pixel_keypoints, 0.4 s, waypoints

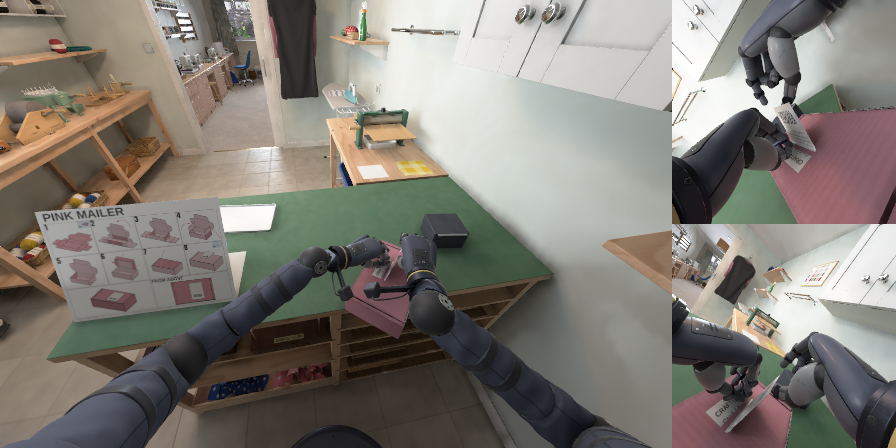R 173 68 591, 6 11 99, 12 -99 10, 16, tips 14 24 124, 15 67 125, 6 44 74, -10 40 66, -21 39 60. L 134 114 648, 52 44 73, -73 67 12, 0, tips 15 -46 123, 21 -55 126, 4 -52 126, -12 -51 122, -27 -52 110. Base. Head -3 42. Camera 605, 0 -74 -67

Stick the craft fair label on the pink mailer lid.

R577537501563544502565529500t502502500i500500500m500500500r500500499l500500499 L527537509541562508547556508t503475486i499518492m500511494r500504500l500504500 B500500500
